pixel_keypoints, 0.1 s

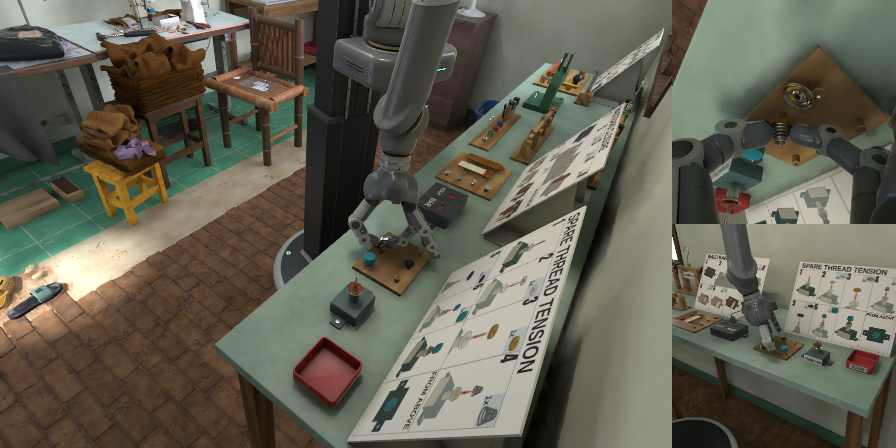R 105 46 843, -7 91 40, 100 5 7, 15, tips 0 -23 158, 30 106 171, 0 16 160, -30 106 171. Camera 603, 8 -76 -65

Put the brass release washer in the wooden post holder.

R553455503539531503552532503i500501500m500500500r500500500
